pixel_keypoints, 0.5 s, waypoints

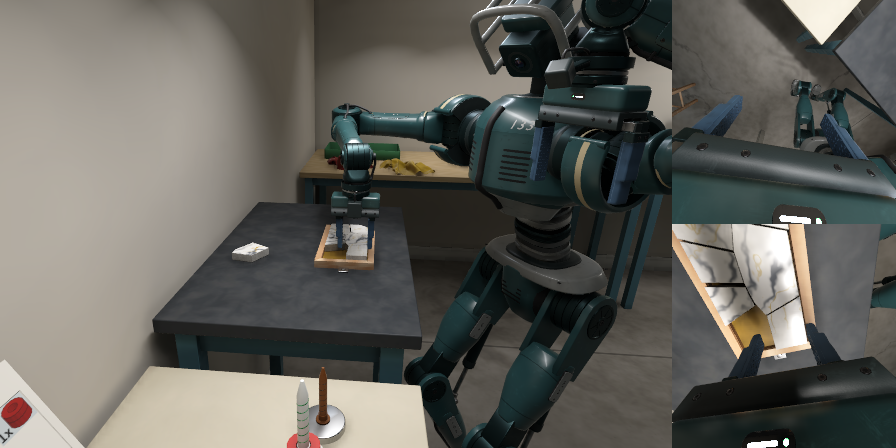R 46 45 1037, 0 94 34, 99 4 -10, 60. L 310 -55 559, -1 94 34, -37 -32 87, 110. Base. Camera 444, 1 -94 -34

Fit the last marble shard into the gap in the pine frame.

R474440504452517478495506530 L756291500 B500500500
